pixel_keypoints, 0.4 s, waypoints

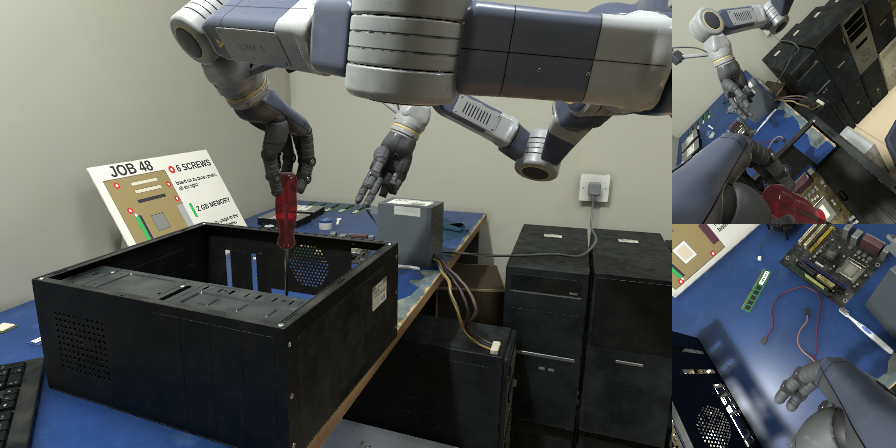R 61 -64 1051, -42 75 -52, -17 50 85, 45, tips 15 17 125, 24 76 125, 6 77 125, -10 40 66, -22 39 59. L -66 -54 754, 2 97 25, -58 21 -78, 22, tips 8 -30 123, 21 -63 124, 6 -70 125, -13 -59 120, -28 -65 109. Base. Camera 411, -2 -97 -24

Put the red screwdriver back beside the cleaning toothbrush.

R551373467536434474520450482t500499500i500501500r500500500l500500501 L452245504461374545469364529t510464484i499515495m499519492r501504499l500499500 B500500501
